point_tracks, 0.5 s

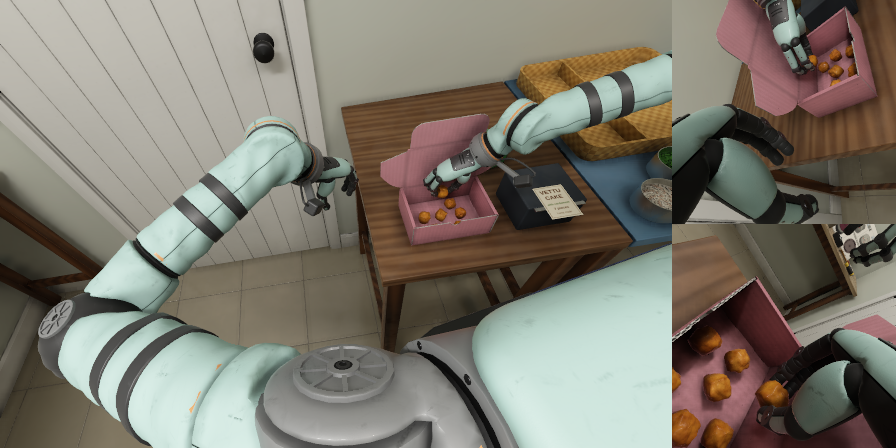R 230 -73 710, 5 40 92, -100 9 2, 17, tips 13 24 104, 18 55 105, 3 54 104. L 3 -49 614, 4 55 84, -74 58 -35, 40, tips 12 -13 104, 18 -65 105, 4 -66 105. Base. Camera 614, -9 -59 -80
0: (458.0, 156.8, 0.601)
1: (450.4, 188.4, 0.710)
2: (433.1, 190.0, 0.711)
3: (0.013, 0.024, 0.104)
4: (0.018, 0.055, 0.105)
5: (0.003, 0.054, 0.104)
10: (333.8, 149.4, 0.514)
11: (324.4, 205.5, 0.604)
12: (347.9, 187.8, 0.624)
13: (0.012, -0.013, 0.104)
14: (0.018, -0.065, 0.105)
15: (0.004, -0.066, 0.105)
base: (0.000, 0.000, 0.000)

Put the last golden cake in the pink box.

0: (438.7, 174.9, 0.643)
1: (435.1, 202.4, 0.752)
2: (420.4, 203.8, 0.753)
3: (0.013, 0.026, 0.103)
4: (0.018, 0.053, 0.104)
10: (333.7, 149.5, 0.513)
11: (324.4, 205.6, 0.604)
12: (347.9, 187.8, 0.624)
14: (0.018, -0.066, 0.105)
